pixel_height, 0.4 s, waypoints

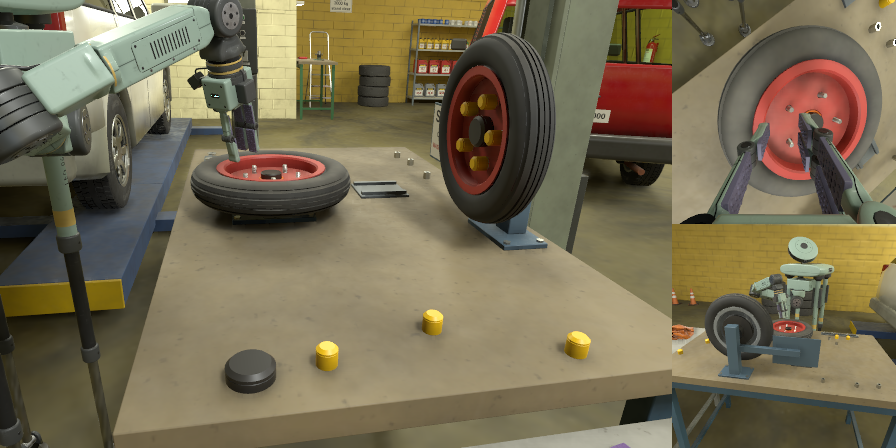R -180 207 953, 9 96 26, 42 -28 86, 36. Base. Camera 357, 1 35 93, 100 -3 0

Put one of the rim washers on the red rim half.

R219133147491542513500 B500500500
